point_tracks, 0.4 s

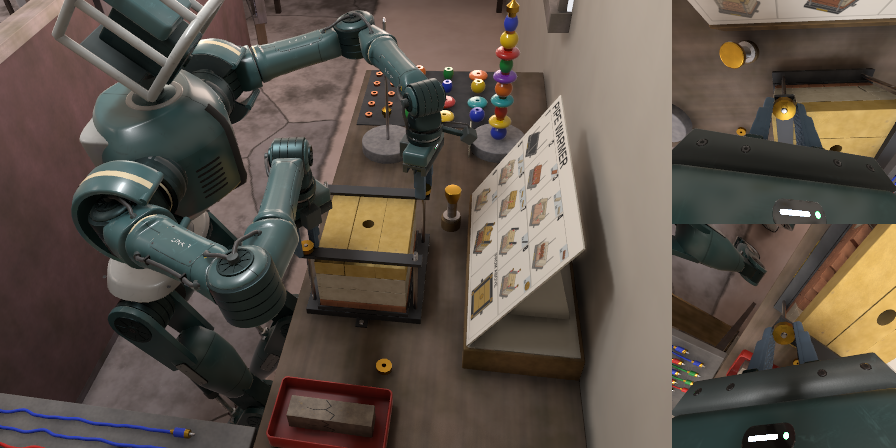R -57 40 1146, 9 73 68, 78 -48 42, 27. L 179 -75 1241, 9 74 67, -43 63 -64, 29. Base. Camera 955, -9 -73 -68
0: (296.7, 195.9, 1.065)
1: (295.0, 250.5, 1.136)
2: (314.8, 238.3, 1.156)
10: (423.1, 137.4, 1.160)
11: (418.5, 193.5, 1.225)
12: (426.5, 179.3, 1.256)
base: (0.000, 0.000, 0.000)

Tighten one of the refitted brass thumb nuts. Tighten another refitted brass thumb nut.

0: (297.2, 195.9, 1.065)
1: (291.1, 249.4, 1.139)
2: (319.7, 239.5, 1.152)
10: (423.2, 137.2, 1.161)
11: (413.3, 193.9, 1.226)
12: (431.6, 177.7, 1.258)
